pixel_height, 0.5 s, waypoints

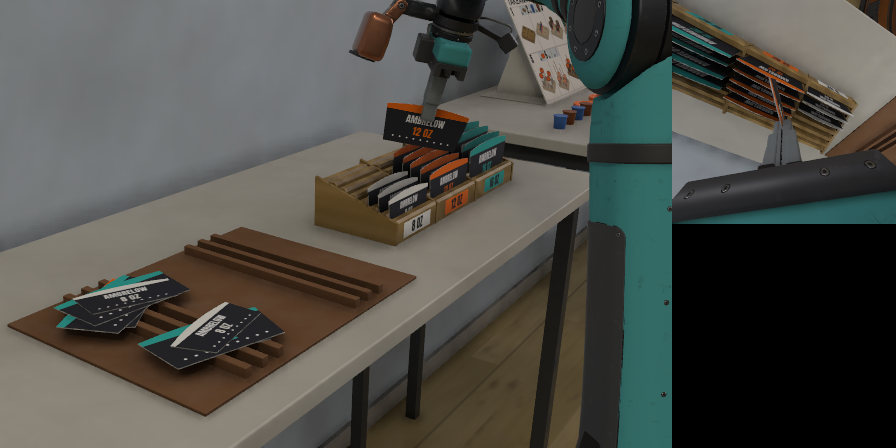R 148 269 1244, -20 97 13, 7 15 -99, 0. Camera 430, 1 34 94, 100 -2 0

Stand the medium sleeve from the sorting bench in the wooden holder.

R406095171496407473501
